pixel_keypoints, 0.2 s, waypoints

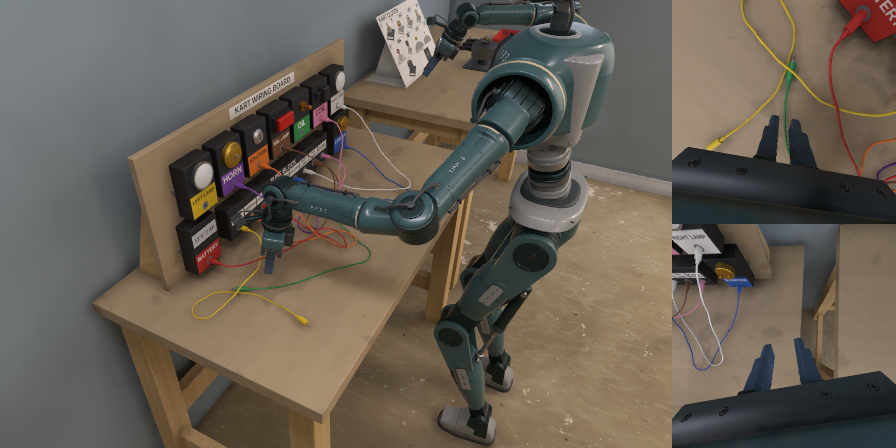R 303 -510 1713, -48 63 61, 23 -58 78, 28. L -158 99 1225, -19 80 57, 0 -58 81, 15. Base. Camera 882, -1 -81 -59

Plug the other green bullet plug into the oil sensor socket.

R612225500 L440516512435567511433581511 B500500500
